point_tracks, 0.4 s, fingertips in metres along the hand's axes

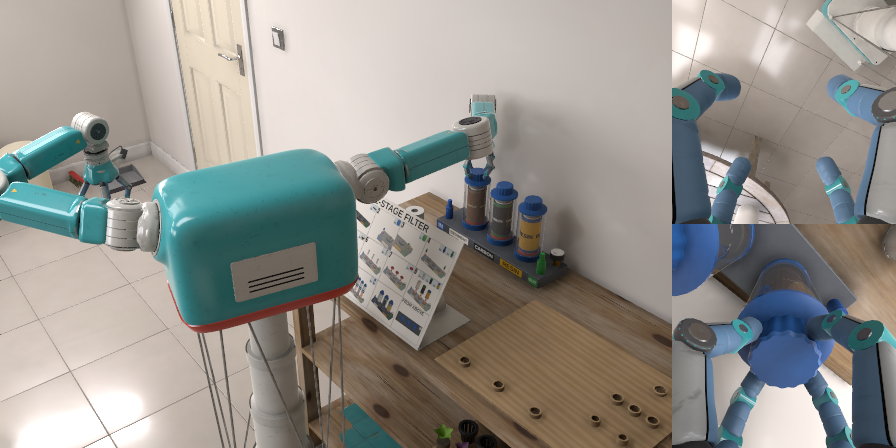R 429 -156 2227, 4 85 52, -55 -42 72, 45, tips 0 -29 123, 30 0 123, 0 29 123, -28 0 123. L -585 -50 1898, 4 85 52, 95 -19 23, 80, tips 0 46 123, 47 0 123, 0 -47 123, -46 0 123. Base. Camera 1259, -5 -85 -52
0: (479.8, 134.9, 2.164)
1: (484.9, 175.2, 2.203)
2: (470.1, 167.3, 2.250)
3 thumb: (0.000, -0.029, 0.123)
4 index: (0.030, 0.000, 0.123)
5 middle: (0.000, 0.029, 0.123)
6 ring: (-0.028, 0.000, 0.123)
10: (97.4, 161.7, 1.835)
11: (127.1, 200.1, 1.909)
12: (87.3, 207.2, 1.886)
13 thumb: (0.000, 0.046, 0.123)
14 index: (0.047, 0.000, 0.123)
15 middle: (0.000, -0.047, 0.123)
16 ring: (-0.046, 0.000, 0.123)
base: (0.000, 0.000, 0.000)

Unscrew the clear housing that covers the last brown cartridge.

0: (479.9, 134.7, 2.164)
1: (485.4, 171.7, 2.221)
2: (469.9, 170.6, 2.232)
3 thumb: (0.000, -0.004, 0.110)
4 index: (-0.007, 0.000, 0.101)
5 middle: (0.000, -0.008, 0.101)
6 ring: (0.008, 0.000, 0.102)
10: (97.5, 161.6, 1.835)
11: (127.1, 200.0, 1.909)
12: (87.3, 207.1, 1.886)
